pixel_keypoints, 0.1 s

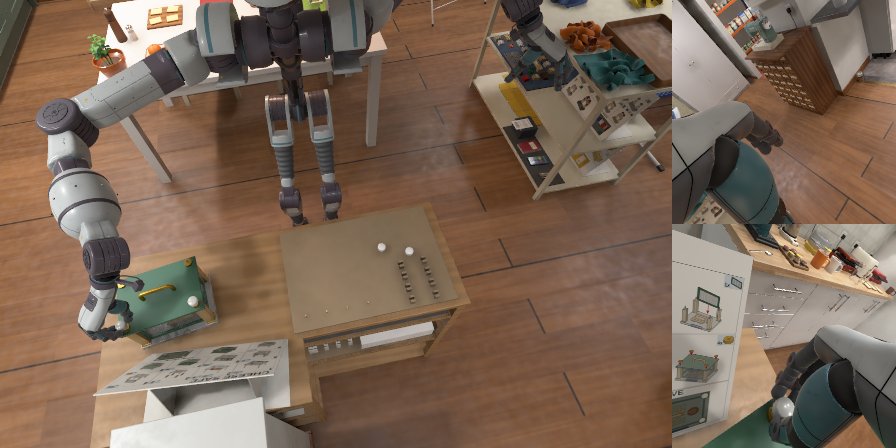R -594 279 1058, 4 51 86, -63 68 -38, 21, tips 21 35 153, 34 76 155, 9 77 156. L 603 -436 1171, 5 51 86, -96 -21 18, 119, tips 22 14 152, 30 -130 154, 6 -130 154. Base. Camera 1210, -4 -52 -86

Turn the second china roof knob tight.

R260628500291638502277660497t500499500i500501500m500501500 L712232500 B500500500
